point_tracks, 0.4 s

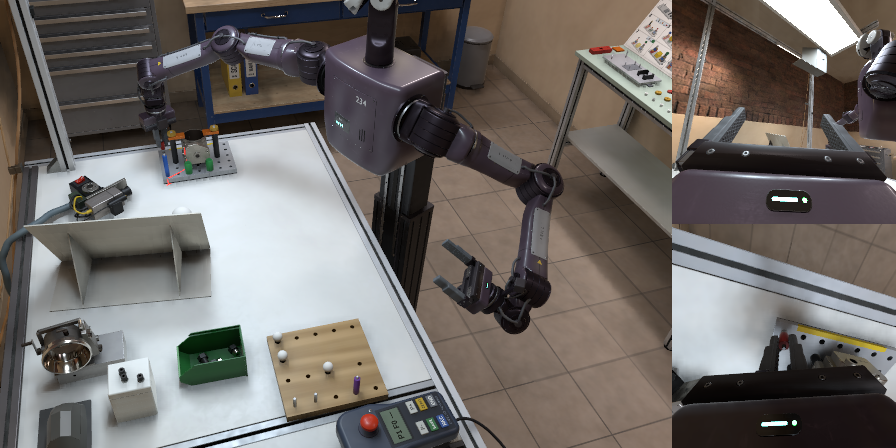R -599 -280 2162, -3 76 65, 80 -38 47, 14. L 239 85 1388, -77 -60 -21, 28 -62 73, 110. Base. Camera 1282, 3 -76 -65
0: (155.4, 111.0, 2.083)
1: (156.3, 143.0, 2.154)
2: (165.4, 139.9, 2.170)
10: (482.7, 292.8, 1.414)
11: (447.8, 242.6, 1.436)
12: (438.7, 281.9, 1.341)
base: (0.000, 0.000, 0.000)

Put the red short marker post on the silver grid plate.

0: (155.8, 113.7, 2.089)
1: (157.8, 145.1, 2.162)
2: (164.7, 142.7, 2.174)
10: (482.6, 292.8, 1.414)
11: (447.8, 242.6, 1.436)
12: (438.7, 281.8, 1.341)
